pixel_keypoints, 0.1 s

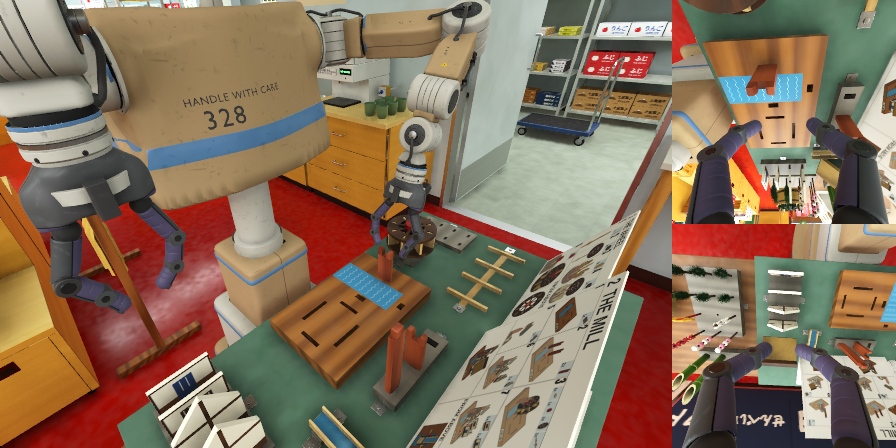R -203 67 343, 4 83 55, 69 -42 58, 26, tips 0 -22 146, 0 21 146. L 119 45 713, -19 91 36, 70 38 -61, 52, tips 0 35 146, 0 -34 146. Base. Camera 597, -4 -83 -55

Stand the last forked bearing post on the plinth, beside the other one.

R254442497283614498329577498t500500500i500500500 L577464415577560414545536425t500500500i500500500
